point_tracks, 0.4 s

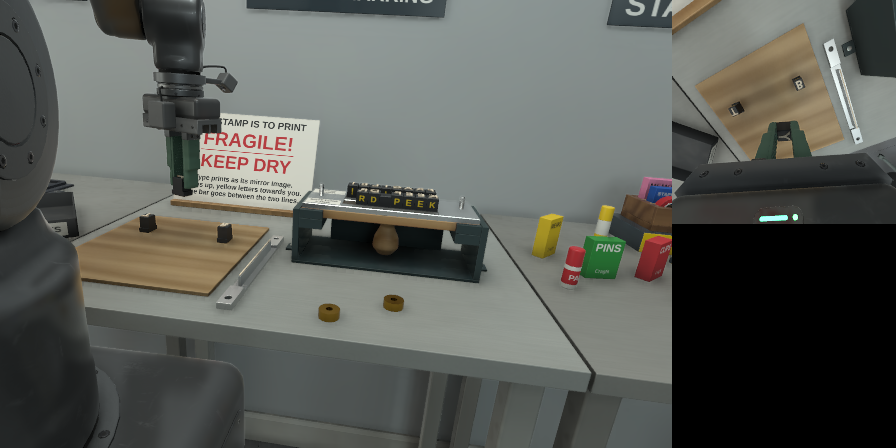R -231 -69 634, -7 95 31, 88 21 -44, 18. Base. Camera 251, 6 -95 -31
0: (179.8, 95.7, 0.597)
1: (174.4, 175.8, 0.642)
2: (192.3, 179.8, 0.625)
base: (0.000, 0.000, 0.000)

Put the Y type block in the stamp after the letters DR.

0: (241.9, 70.5, 0.586)
1: (230.7, 155.2, 0.619)
2: (252.8, 156.1, 0.625)
